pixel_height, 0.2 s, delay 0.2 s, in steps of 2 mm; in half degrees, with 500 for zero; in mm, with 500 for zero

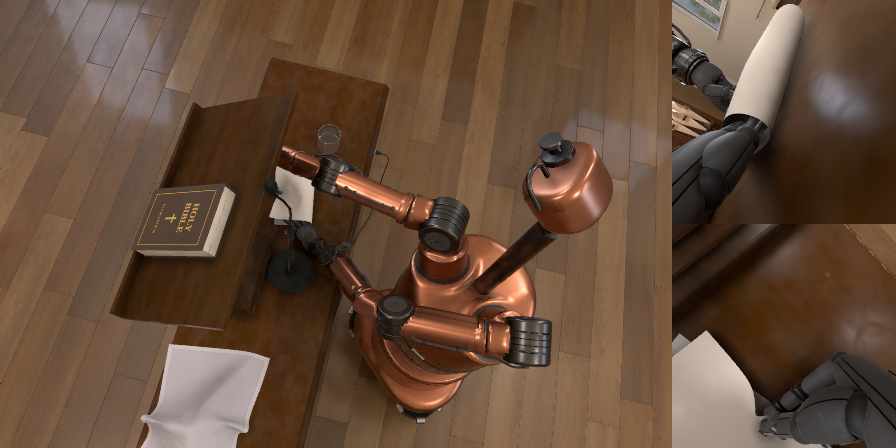R -71 1695 791, 72 63 -30, -65 76 4, 0, tips 12 33 106, 15 42 105, 5 35 58, -9 34 52. L 15 1740 653, -23 96 17, 54 27 -80, 25, tips 47 -87 62, 23 -121 81, 4 -129 85, -15 -122 81. Camera 2467, 7 93 37, 100 -7 0

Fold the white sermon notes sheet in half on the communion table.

R277191387500500498500t502508498i501495499m500501502r500500500 L302237361498500499485t499500500i499503503m500506507
